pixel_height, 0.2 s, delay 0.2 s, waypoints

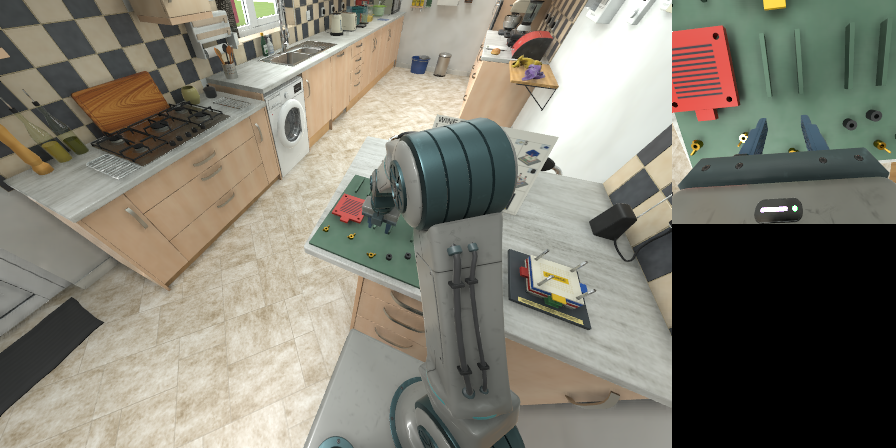R 147 591 489, 8 99 15, 90 -1 -45, 48. Base. Camera 669, 0 76 65, 100 0 0

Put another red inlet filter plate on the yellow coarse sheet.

R352214077500499500500 B500500500
